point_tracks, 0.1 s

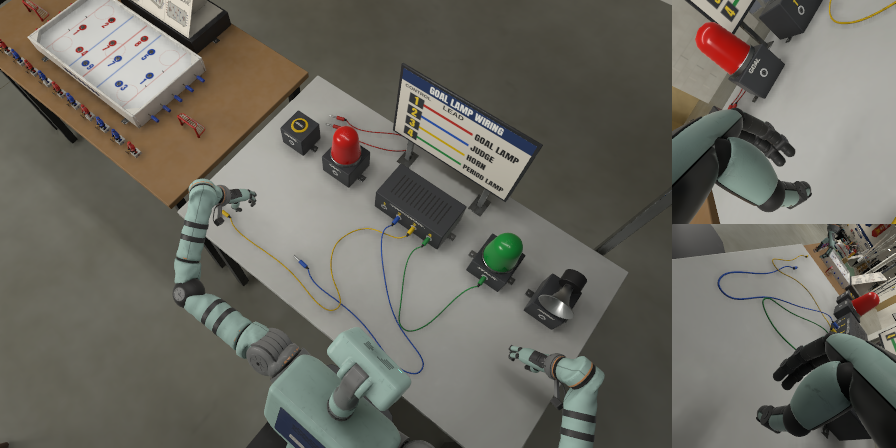R 499 373 1335, 5 37 93, -77 -57 27, 28, tips 13 19 104, 18 60 105, 4 60 106. L -293 -58 1605, 1 37 93, -85 49 -18, 28, tips 13 -19 104, 18 -60 105, 3 -60 105. Base. Camera 1526, -3 -41 -91
0: (534.2, 355.7, 1.224)
1: (527.5, 367.0, 1.328)
2: (511.9, 355.4, 1.341)
3: (0.013, 0.019, 0.104)
4: (0.018, 0.060, 0.105)
5: (0.004, 0.060, 0.106)
10: (237.4, 189.2, 1.494)
11: (238.1, 208.8, 1.601)
12: (251.1, 201.6, 1.610)
13: (0.013, -0.019, 0.104)
14: (0.018, -0.060, 0.105)
15: (0.003, -0.060, 0.105)
base: (0.000, 0.000, 0.000)

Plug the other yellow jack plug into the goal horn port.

0: (534.1, 355.6, 1.224)
1: (527.6, 367.0, 1.328)
2: (511.9, 355.4, 1.342)
4: (0.018, 0.059, 0.105)
5: (0.004, 0.060, 0.105)
10: (226.2, 188.4, 1.498)
11: (227.9, 208.6, 1.604)
12: (239.7, 199.9, 1.616)
